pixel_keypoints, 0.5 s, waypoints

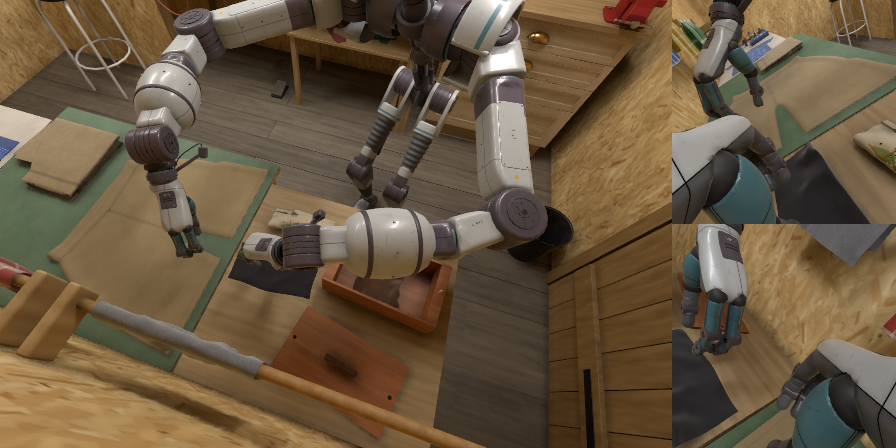R -369 40 832, 1 59 80, 20 79 -58, 36, tips 21 29 153, 30 86 154, 6 86 154. L -173 100 840, -2 47 88, 95 28 -12, 46, tips 21 -25 153, 30 -91 155, 6 -91 155. Camera 1690, 2 -48 -88

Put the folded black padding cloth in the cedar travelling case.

R341478500360506502359536497t500500500i500501500m500500500 L429539598449569587424560585t500500500m500500500
